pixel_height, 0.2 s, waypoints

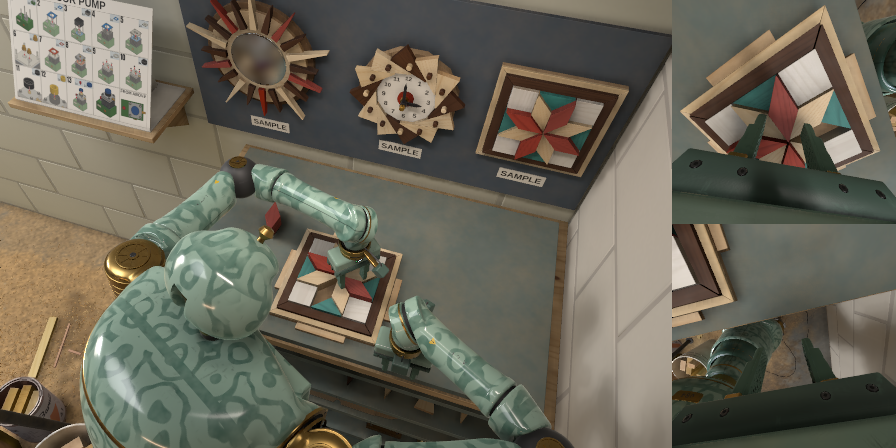R 140 1024 419, 0 100 0, 95 0 -31, 48. L 47 1039 647, 0 100 0, -89 0 -45, 48. Base. Camera 1136, 1 79 61, 100 -1 0

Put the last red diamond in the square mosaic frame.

R399368112500500500500 L341267100501498500503 B500500500
